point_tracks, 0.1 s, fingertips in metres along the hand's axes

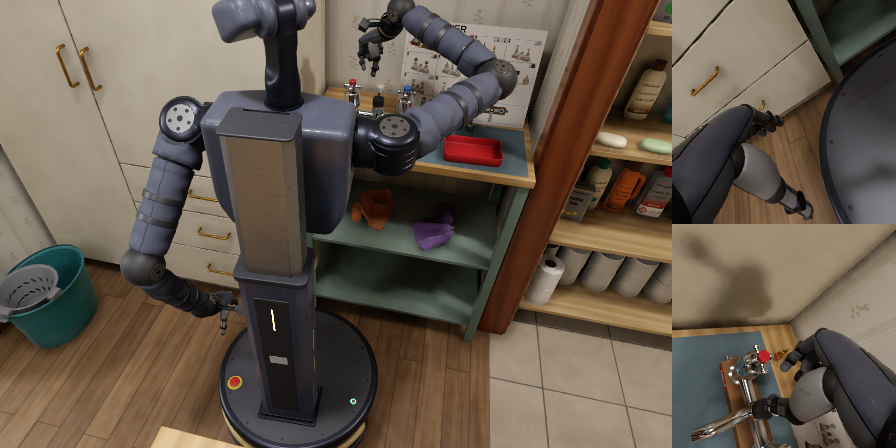R 97 -461 1376, -1 74 68, -53 -58 62, 19, tips 15 23 124, 15 71 125, 6 43 74, -10 40 66, -21 39 60. L -351 303 1519, -1 73 68, -16 67 -72, 96, tips 15 12 123, 21 -106 124, 4 -106 125, -13 -107 122, -28 -104 102. Base. Camera 1673, 1 -73 -68
0: (370.1, 26.9, 1.295)
1: (371.2, 70.6, 1.364)
2: (363.7, 65.7, 1.388)
3 thumb: (0.015, 0.023, 0.124)
4 index: (0.015, 0.071, 0.125)
5 middle: (0.006, 0.043, 0.074)
6 ring: (-0.010, 0.040, 0.066)
7 little: (-0.021, 0.039, 0.060)
10: (222.5, 292.5, 1.437)
11: (222.2, 330.2, 1.477)
12: (233.6, 301.3, 1.561)
13 thumb: (0.015, 0.012, 0.123)
14 index: (0.021, -0.106, 0.124)
15 middle: (0.004, -0.106, 0.125)
16 ring: (-0.013, -0.107, 0.122)
17 little: (-0.028, -0.104, 0.102)
base: (0.000, 0.000, 0.000)

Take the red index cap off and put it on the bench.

0: (356.6, 27.2, 1.319)
1: (358.3, 70.1, 1.388)
2: (351.1, 65.2, 1.412)
3 thumb: (0.014, 0.023, 0.124)
6 ring: (-0.010, 0.040, 0.067)
10: (222.5, 292.5, 1.437)
11: (222.2, 330.3, 1.477)
12: (233.6, 301.4, 1.561)
